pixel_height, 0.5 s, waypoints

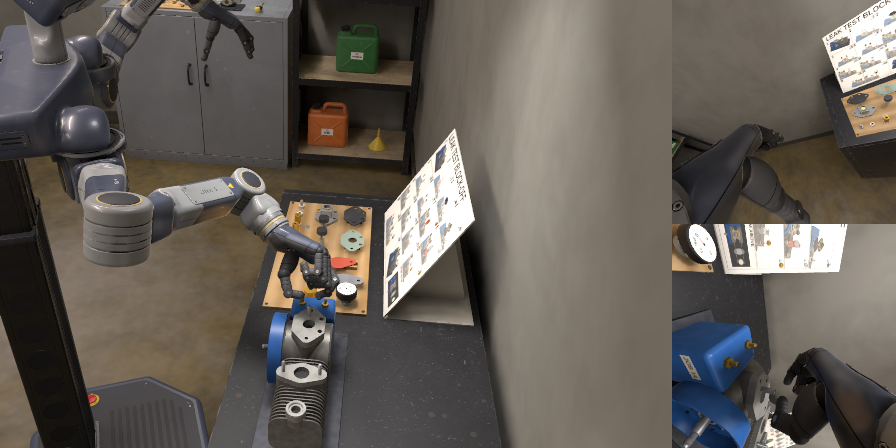R -15 721 853, 10 64 -76, 99 -4 9, 8, tips 17 30 106, 18 64 108, 6 44 74, -10 40 66, -21 39 59. L -259 528 1594, 0 100 0, -95 0 -32, 96, tips 15 12 123, 21 -106 124, 4 -106 125, -13 -107 122, -28 -104 102. Base. Camera 887, 2 55 84, 100 -4 0

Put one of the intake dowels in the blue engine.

R309304161563511505501t500500500i500500500m500500499r500500500l500499499 L226054359500500500500 B500500500
